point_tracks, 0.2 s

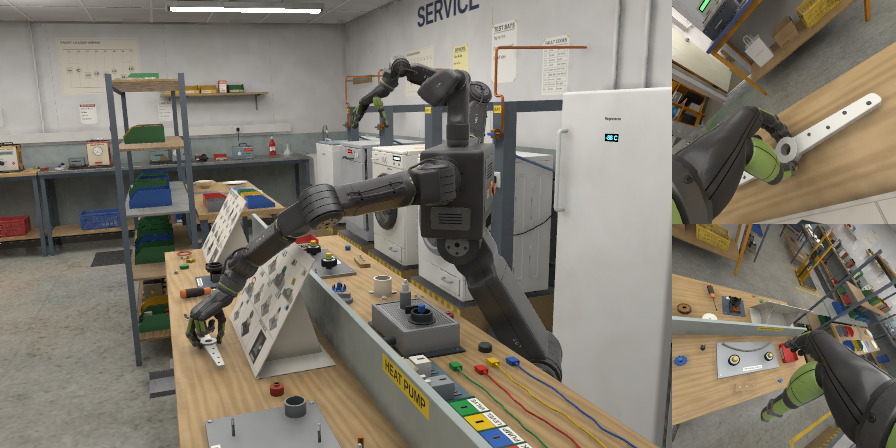R 121 -350 2031, 3 98 20, -93 -4 36, 96, tips 15 -12 123, 21 106 124, 4 106 125, -13 107 122, -28 104 102. L -332 303 1492, 4 98 18, 91 -11 40, 33, tips 15 -20 124, 24 -68 125, 6 -68 125, -10 -40 62, -21 -39 56. Base. Camera 600, -3 -98 -20
0: (368.6, 88.8, 2.008)
1: (385.2, 123.4, 2.010)
2: (353.8, 124.1, 2.052)
3: (0.015, -0.012, 0.123)
4: (0.021, 0.106, 0.124)
5: (0.004, 0.106, 0.125)
6: (-0.013, 0.107, 0.122)
7: (-0.028, 0.104, 0.102)
10: (203.2, 295.4, 1.470)
11: (217.1, 337.9, 1.503)
12: (196.6, 341.8, 1.481)
13: (0.015, -0.020, 0.124)
14: (0.024, -0.068, 0.125)
15: (0.006, -0.068, 0.125)
16: (-0.010, -0.040, 0.062)
17: (-0.021, -0.039, 0.056)
base: (0.000, 0.000, 0.000)

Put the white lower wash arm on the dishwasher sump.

0: (368.7, 88.8, 2.008)
1: (385.3, 123.4, 2.010)
2: (353.9, 124.0, 2.052)
10: (202.7, 290.3, 1.468)
11: (213.9, 333.4, 1.498)
12: (198.9, 336.3, 1.482)
13: (0.017, -0.042, 0.119)
14: (0.022, -0.056, 0.122)
15: (0.005, -0.057, 0.121)
16: (-0.010, -0.040, 0.059)
17: (-0.020, -0.039, 0.054)
